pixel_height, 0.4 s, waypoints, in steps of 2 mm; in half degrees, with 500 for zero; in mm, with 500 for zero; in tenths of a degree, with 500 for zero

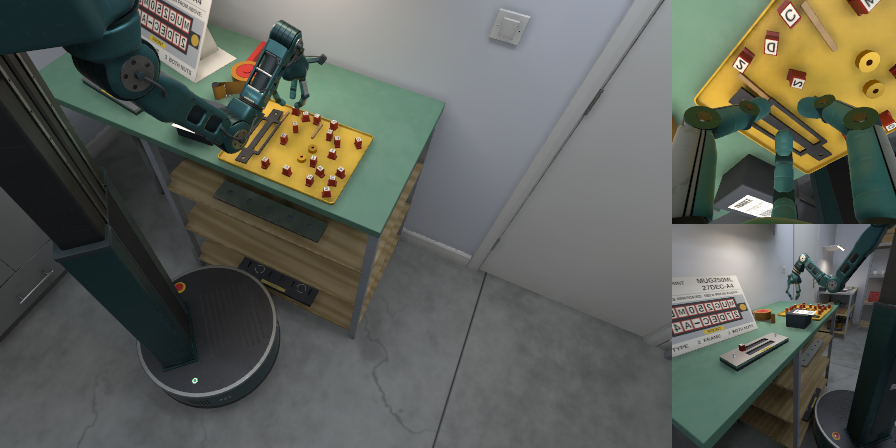R -93 827 1005, -5 100 -4, -15 -5 -99, 31, tips 0 -24 152, 20 12 153, -21 12 152. Base. Camera 1836, 4 82 56, 100 -5 0

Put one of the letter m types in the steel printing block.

R309129510498538496501t500500500i500500500m500499500
